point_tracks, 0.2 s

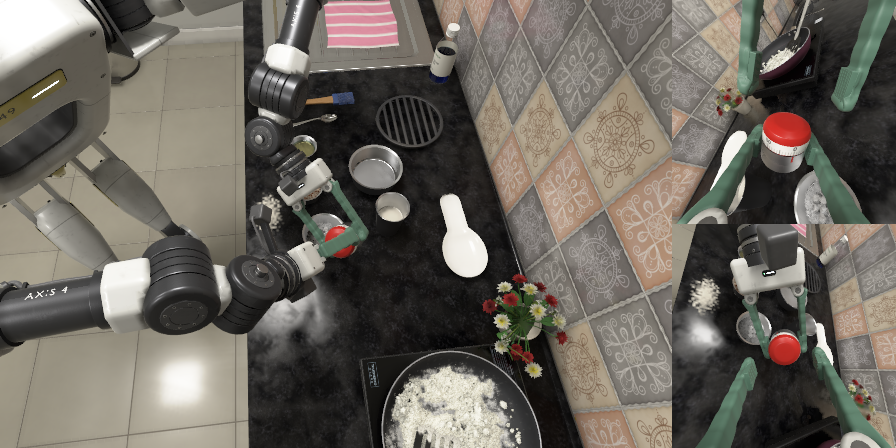R -15 46 732, 40 -16 90, 78 -46 -43, 87. L 20 32 807, 57 80 18, -78 46 43, 58. Camera 1761, 2 -45 -89
0: (293.7, 266.4, 0.624)
1: (304.4, 261.4, 0.755)
2: (350.6, 235.7, 0.709)
10: (309.6, 189.7, 0.785)
11: (329.8, 247.9, 0.823)
12: (361.1, 230.4, 0.790)

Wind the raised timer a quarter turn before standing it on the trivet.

0: (293.9, 266.5, 0.624)
1: (304.6, 261.6, 0.755)
2: (350.8, 235.8, 0.709)
10: (309.6, 189.7, 0.784)
11: (331.5, 246.9, 0.821)
12: (359.1, 231.5, 0.792)
